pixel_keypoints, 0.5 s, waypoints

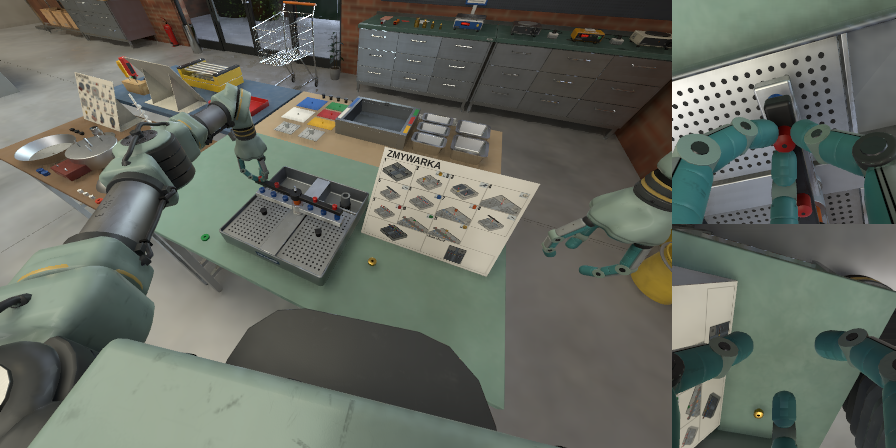R 451 57 429, 0 63 78, -66 58 -47, 48, tips 0 -32 147, 28 16 147, -28 16 147. L -260 -163 765, 0 63 78, 19 -76 62, 12, tips 0 14 147, 12 -7 147, -12 -7 147. Base. Camera 656, 0 -63 -78

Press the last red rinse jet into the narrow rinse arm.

R798480500735525503729563497t500500500i500500500m499499500 L412381496423426492422432501t500501500i501500500m500500500 B500500500
